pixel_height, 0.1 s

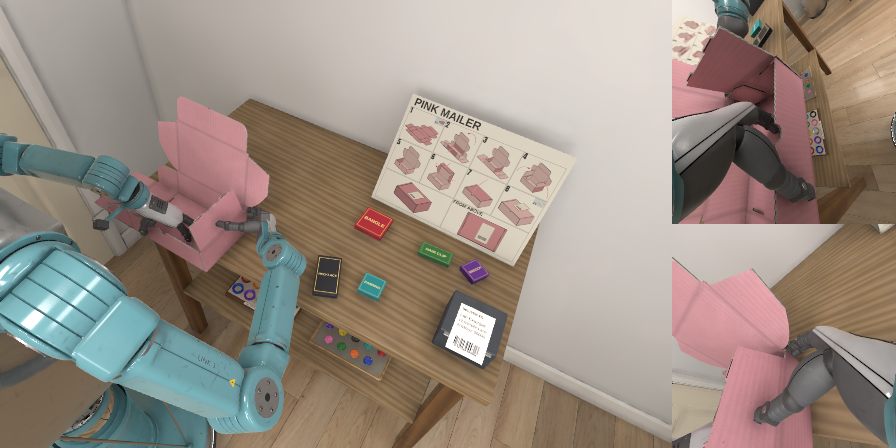R -180 755 639, -90 18 39, 43 43 79, 96, tips 16 -6 123, 21 106 124, 4 109 125. L -347 814 625, -18 97 16, -98 -17 -6, 93, tips 17 8 123, 20 -95 127, 4 -106 125. Base. Camera 841, 6 76 64, 100 -8 0

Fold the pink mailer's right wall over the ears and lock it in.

R231217082501513495500t501500500i501498501m500497501 L166235019499501504498t498500500i503501500m500500500 B500500500
